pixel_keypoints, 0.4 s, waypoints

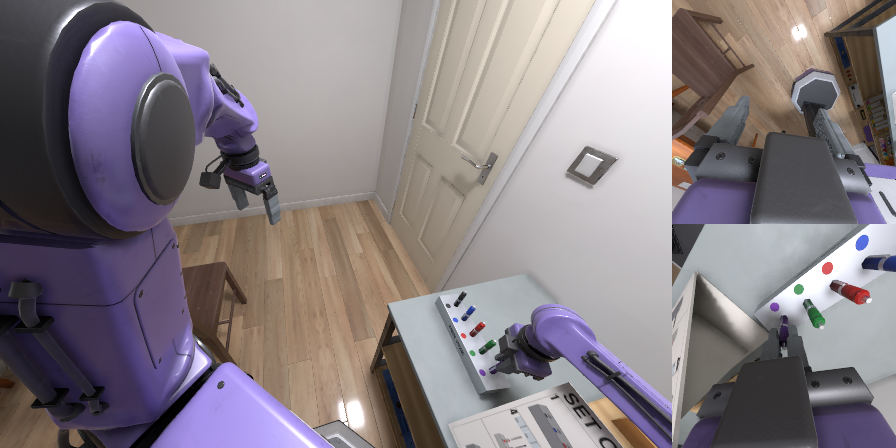R 422 352 563, 0 73 68, 32 -64 70, 14. L -185 -32 530, 0 74 68, 86 35 -38, 94. Base. Camera 758, 0 -73 -68

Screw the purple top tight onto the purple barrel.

R694682500664713512667703489 L408409499 B500500500
